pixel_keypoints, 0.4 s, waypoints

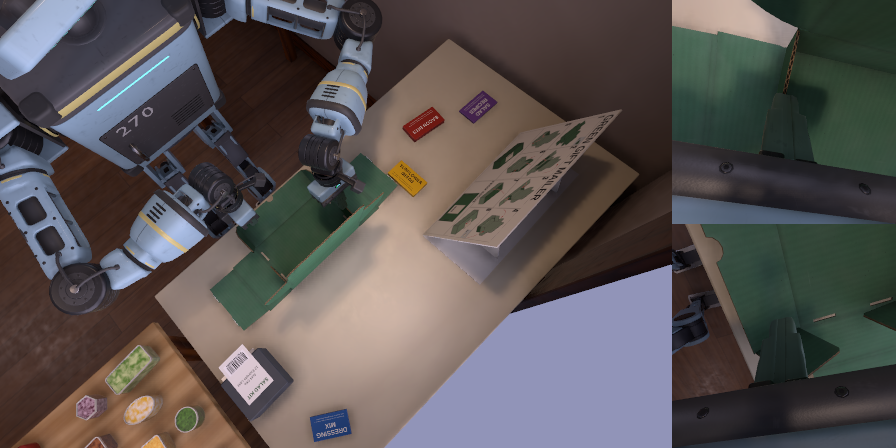R -216 -10 1027, 22 36 91, 65 64 -41, 0. L 15 -52 1031, 24 49 84, -73 66 -17, 0. Base. Camera 1049, -9 -31 -95

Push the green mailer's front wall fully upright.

R375465508395494505399501504 L495432510504475510510468510
